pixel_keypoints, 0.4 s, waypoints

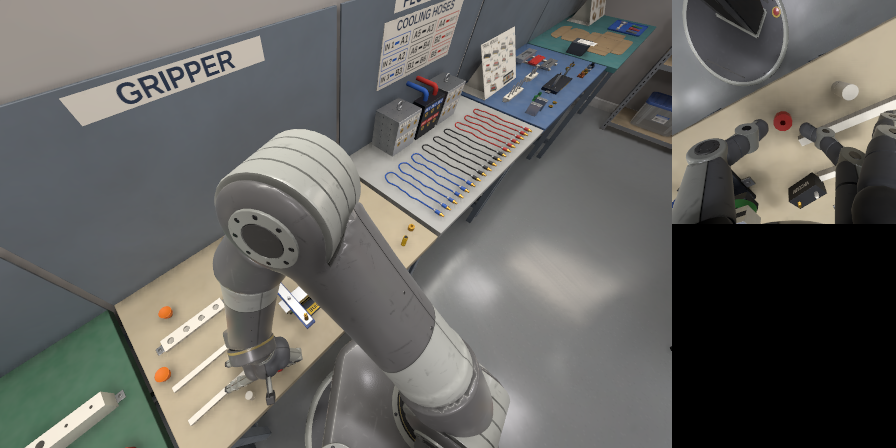R -167 390 741, 0 60 80, -97 19 -14, 42, tips 0 -34 176, 30 122 159, 0 32 178, -30 122 159. Base. Camera 1725, 0 -59 -80

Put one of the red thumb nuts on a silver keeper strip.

R432698529453704526428714525t500499500i500503497m500501500r500503497 B500500500
